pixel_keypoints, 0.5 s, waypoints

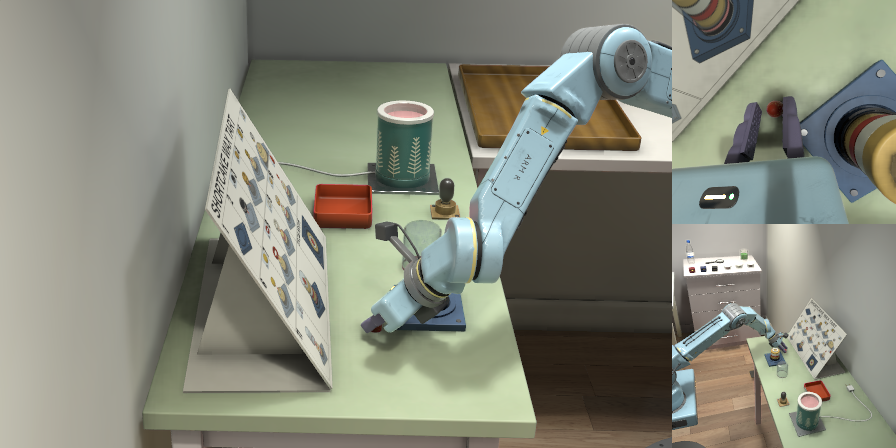R 65 128 1421, -58 49 65, 53 -38 76, 27. Camera 782, 1 -89 -46

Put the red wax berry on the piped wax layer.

R597577498537642501549625496
